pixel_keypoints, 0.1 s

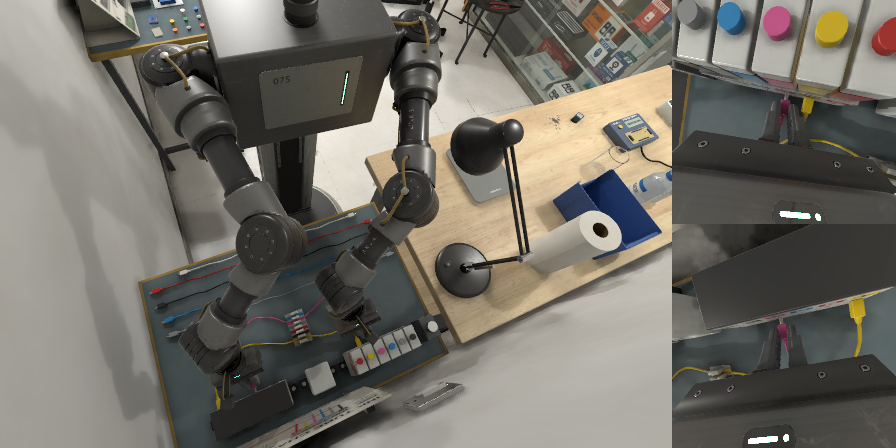R -212 398 867, 18 67 72, -92 37 -11, 11. L 80 296 942, 30 62 73, -91 42 1, 11. Base. Camera 1020, 11 -38 -92

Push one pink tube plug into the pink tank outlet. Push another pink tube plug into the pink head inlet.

R399714496420738495414743497 L519637496527668496533663496 B500500500
